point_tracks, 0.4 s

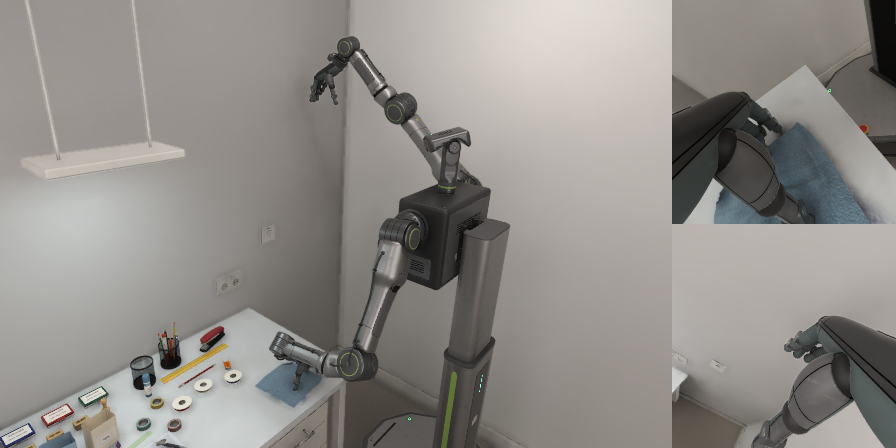R -53 -540 1907, -3 93 36, -76 -26 60, 114, tips 18 -13 147, 25 124 148, 5 125 149, -15 125 145, -33 123 122. L -112 609 1739, -1 93 38, -63 29 -72, 79, tips 18 12 147, 18 -118 149, 7 -52 88, -12 -48 79, -26 -46 71. Camera 1950, 3 -93 -36
0: (323.3, 69.7, 1.864)
1: (334.5, 100.3, 1.867)
2: (311.6, 97.6, 1.947)
3: (0.018, -0.013, 0.147)
4: (0.025, 0.124, 0.148)
5: (0.005, 0.125, 0.149)
6: (-0.015, 0.125, 0.145)
7: (-0.033, 0.123, 0.122)
10: (306.2, 352.1, 1.693)
11: (298.0, 383.6, 1.703)
12: (314.9, 370.1, 1.774)
13: (0.018, 0.012, 0.147)
14: (0.018, -0.118, 0.149)
15: (0.007, -0.052, 0.088)
16: (-0.012, -0.048, 0.079)
17: (-0.026, -0.046, 0.071)

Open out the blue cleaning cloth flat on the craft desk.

0: (323.2, 69.8, 1.864)
1: (334.3, 100.4, 1.867)
2: (311.4, 97.7, 1.947)
10: (305.2, 352.6, 1.691)
11: (297.8, 383.6, 1.704)
12: (313.2, 371.3, 1.769)
13: (0.018, 0.004, 0.149)
15: (0.007, -0.052, 0.089)
17: (-0.025, -0.047, 0.071)
